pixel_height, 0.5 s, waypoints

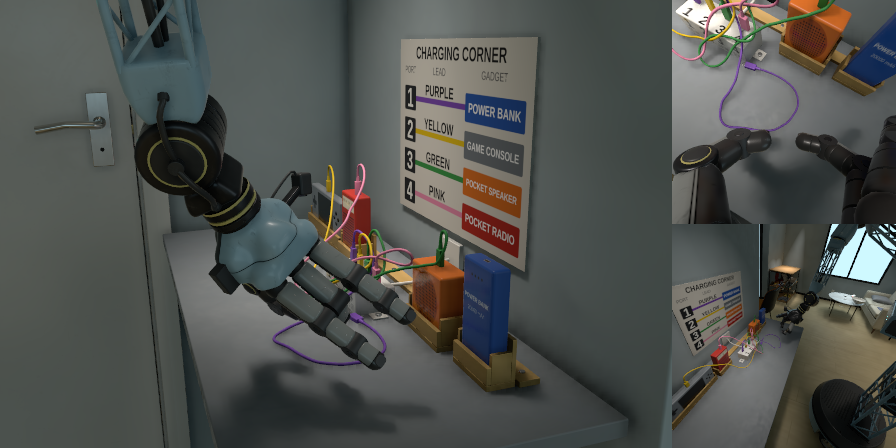R -32 322 749, 43 83 35, 70 -6 -71, 29, tips 0 -28 158, 30 125 157, 0 24 160, -30 124 158. Camera 393, -1 27 96, 100 2 0

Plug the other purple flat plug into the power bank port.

R327315064497511504491t500505500i500500500m500495500r500501499
